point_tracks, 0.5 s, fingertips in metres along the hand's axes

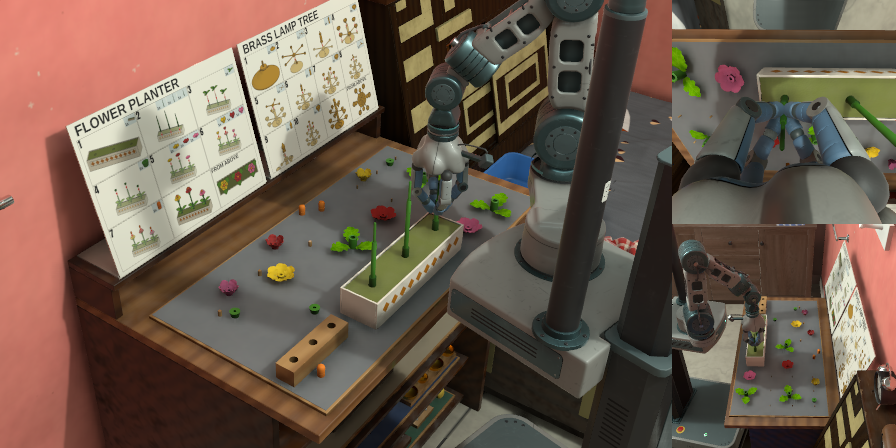R 203 -40 1755, 0 81 58, -99 9 -13, 4, tips 0 -12 158, 12 0 158, 0 11 158, -12 0 158. Camera 1089, 1 -82 -57
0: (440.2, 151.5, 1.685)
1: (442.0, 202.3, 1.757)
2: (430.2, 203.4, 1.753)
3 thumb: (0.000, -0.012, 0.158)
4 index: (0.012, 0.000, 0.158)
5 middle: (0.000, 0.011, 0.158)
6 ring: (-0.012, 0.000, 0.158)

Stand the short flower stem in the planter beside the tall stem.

0: (440.2, 151.4, 1.685)
1: (448.0, 201.7, 1.758)
2: (424.1, 203.9, 1.752)
3 thumb: (0.000, -0.023, 0.157)
4 index: (0.023, 0.000, 0.157)
5 middle: (0.000, 0.024, 0.157)
6 ring: (-0.024, 0.000, 0.157)
